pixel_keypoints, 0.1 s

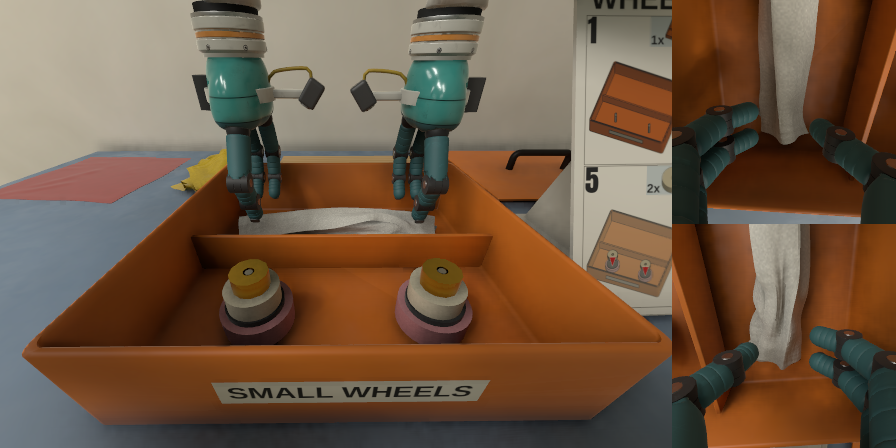R 99 -33 315, 0 83 55, 0 -55 83, 40, tips 0 -29 146, 12 28 146, -12 28 147. L -95 -34 313, -1 83 55, 1 55 -83, 40, tips 0 29 145, 12 -28 147, -12 -28 147. Base. Head 0 32. Camera 199, 0 -85 -53

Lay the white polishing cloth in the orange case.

R594301500579471530571450474t500512500i500488500m500488500 L406298504421469532428447477t500488500i500512500m500512500 B500500500 E501500
